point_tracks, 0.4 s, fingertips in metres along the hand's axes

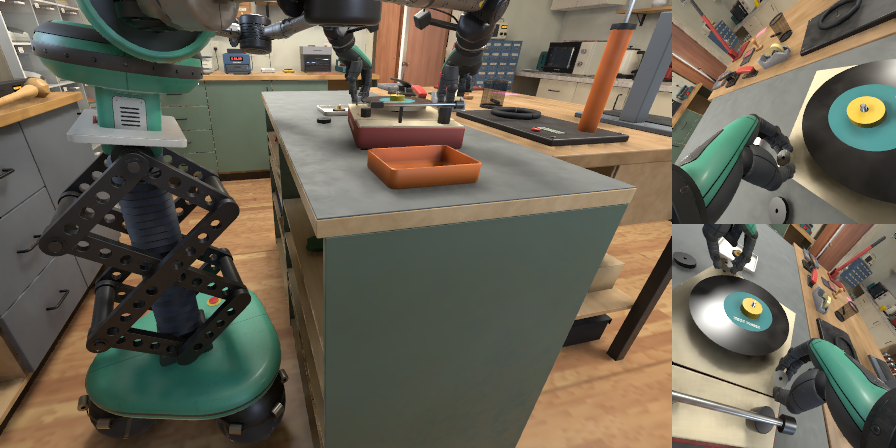R 252 -263 765, -3 89 46, 13 -46 88, 16, tips 15 31 124, 24 64 125, 6 60 124, -9 40 58, -21 40 53. L 62 -351 924, -2 88 47, -62 36 -70, 16, tips 14 -30 124, 23 -59 125, 5 -63 125, -10 -43 55, -22 -42 50. Base. Camera 1057, 1 -88 -47
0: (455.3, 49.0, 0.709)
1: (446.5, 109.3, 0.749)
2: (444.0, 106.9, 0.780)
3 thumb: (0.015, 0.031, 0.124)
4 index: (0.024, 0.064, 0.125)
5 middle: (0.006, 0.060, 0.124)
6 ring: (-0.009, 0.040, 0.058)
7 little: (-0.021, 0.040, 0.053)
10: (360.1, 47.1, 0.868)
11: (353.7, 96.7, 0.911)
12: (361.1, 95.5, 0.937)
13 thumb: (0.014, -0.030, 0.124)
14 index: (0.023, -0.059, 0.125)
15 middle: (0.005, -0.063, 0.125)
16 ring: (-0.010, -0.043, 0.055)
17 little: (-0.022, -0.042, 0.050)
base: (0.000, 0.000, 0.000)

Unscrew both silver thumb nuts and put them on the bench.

0: (455.2, 41.6, 0.702)
1: (445.6, 102.5, 0.748)
2: (444.4, 101.2, 0.767)
3 thumb: (0.019, 0.056, 0.115)
4 index: (0.022, 0.050, 0.121)
5 middle: (0.005, 0.049, 0.119)
6 ring: (-0.010, 0.041, 0.057)
7 little: (-0.021, 0.041, 0.052)
10: (359.2, 41.3, 0.861)
11: (354.5, 91.4, 0.910)
12: (358.8, 90.7, 0.925)
13 thumb: (0.017, -0.054, 0.115)
14 index: (0.021, -0.046, 0.120)
15 middle: (0.005, -0.049, 0.119)
16 ring: (-0.011, -0.044, 0.055)
